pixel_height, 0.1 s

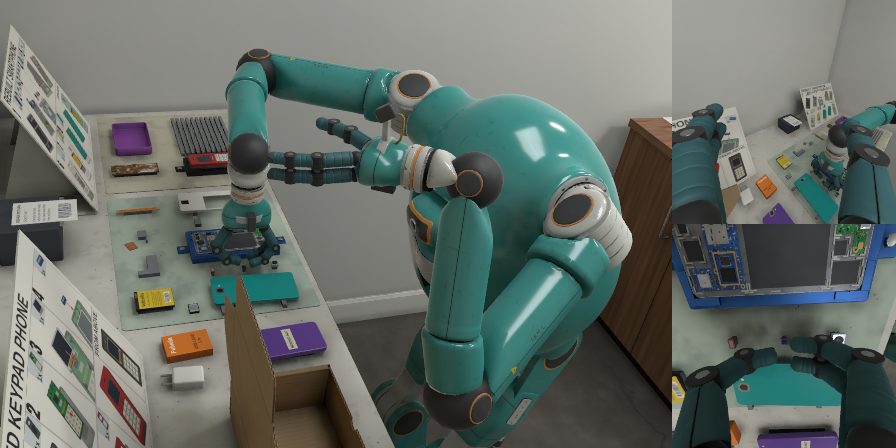R -94 825 1123, 0 100 -1, 95 1 31, 12, tips 0 -15 129, 12 14 130, -12 14 130. L -1 444 885, -92 7 39, 39 -1 92, 126, tips 0 75 145, 12 -74 147, -12 -74 147. Base. Camera 846, 5 54 84, 100 -10 0

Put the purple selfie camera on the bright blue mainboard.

R243264018500500499499t500500500 L303143402
